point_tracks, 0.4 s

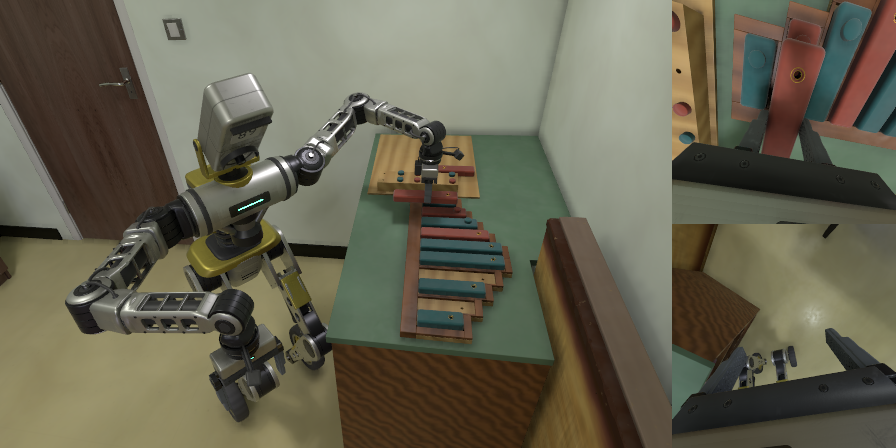R -160 314 860, 7 80 60, -79 41 -45, 110. L 291 -94 1391, 6 80 60, -18 60 -78, 43. Base. Camera 1652, -7 -80 -60
0: (241.3, 344.7, 0.789)
1: (281.5, 365.3, 0.890)
2: (223.1, 403.4, 0.831)
10: (429.3, 159.6, 1.320)
11: (426.7, 198.8, 1.367)
12: (427.1, 188.0, 1.416)
base: (0.000, 0.000, 0.000)

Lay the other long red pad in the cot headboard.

10: (440.5, 176.7, 1.238)
11: (437.5, 216.8, 1.288)
12: (437.3, 206.5, 1.330)
